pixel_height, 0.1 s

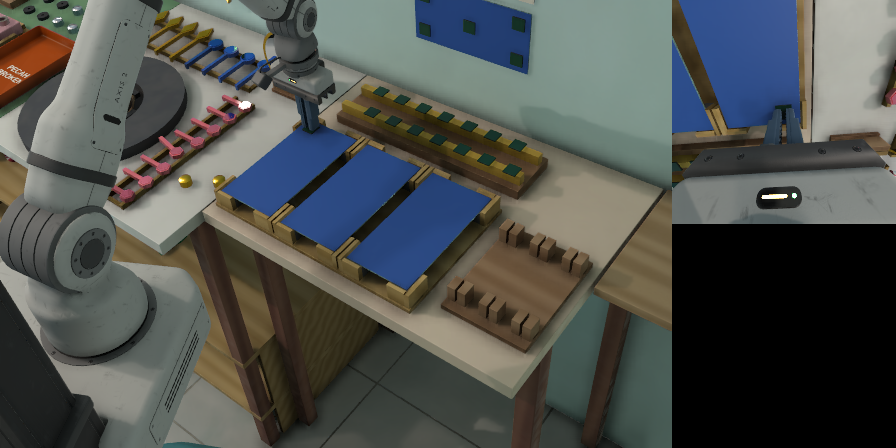R -150 916 1181, 1 100 0, -76 0 65, 6. Base. Camera 962, -8 71 70, 99 11 0

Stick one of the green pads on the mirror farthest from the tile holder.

R309123038500500500502
